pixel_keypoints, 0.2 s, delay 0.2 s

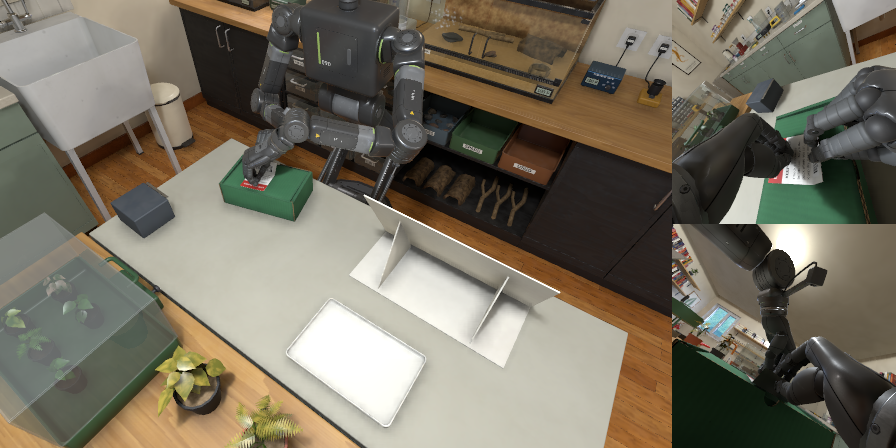R -211 -190 1181, -33 89 -31, -11 -37 -92, 0, tips 15 40 124, 24 51 125, 5 52 125, -10 43 56, -22 42 51. L -232 -139 1150, -13 67 73, 99 2 16, 0, tips 14 -46 123, 21 -52 126, 4 -50 125, -12 -51 121, -27 -53 109. Base. Camera 1660, 1 -67 -75

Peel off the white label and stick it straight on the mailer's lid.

R445357499432408502429401495t500497500i500505501m500503500r500500500l501499501 L421381504426431504419430504t503488494i499510496m500503499r500500500l500500500 B500500500
